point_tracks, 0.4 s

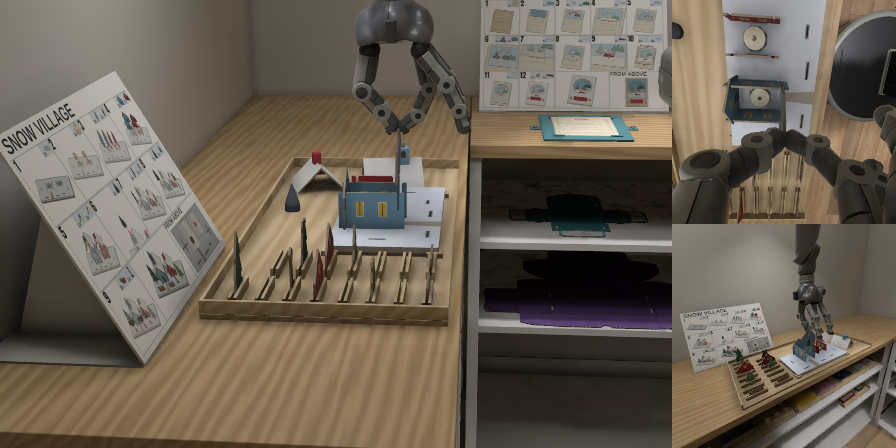R 92 -154 1607, 6 95 30, 99 -2 -13, 0, tips 0 -10 174, 30 94 177, 0 9 177, -30 95 176. Base. Camera 531, -2 -95 -31
0: (393.4, 36.2, 1.571)
1: (390.5, 118.5, 1.608)
2: (404.1, 118.0, 1.605)
3: (0.000, -0.010, 0.174)
4: (0.030, 0.094, 0.177)
5: (0.000, 0.009, 0.177)
6: (-0.030, 0.095, 0.176)
base: (0.000, 0.000, 0.000)

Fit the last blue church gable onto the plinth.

0: (394.2, 41.0, 1.573)
1: (391.3, 122.9, 1.611)
2: (404.9, 122.5, 1.608)
3: (0.000, 0.016, 0.160)
4: (0.030, 0.095, 0.176)
5: (0.000, -0.032, 0.150)
6: (-0.030, 0.094, 0.176)
